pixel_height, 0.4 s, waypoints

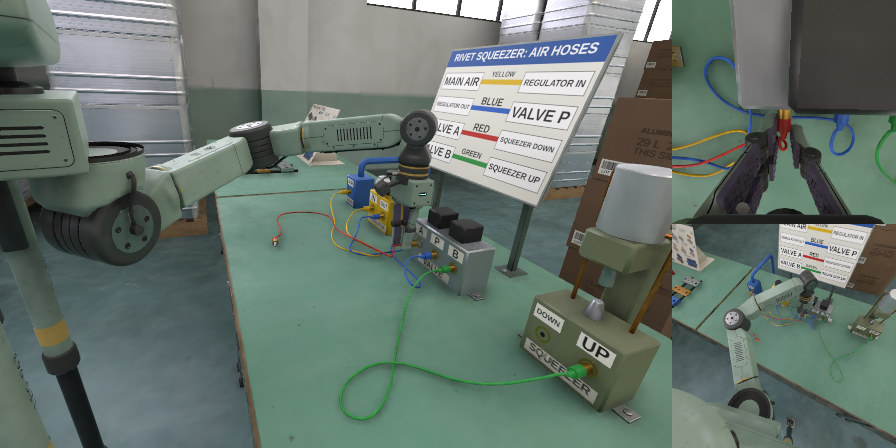R 167 319 698, -1 100 0, 37 0 -93, 13. Base. Camera 382, 2 38 92, 100 -4 0

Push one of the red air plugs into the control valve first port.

R410239062500500499487 B500500500
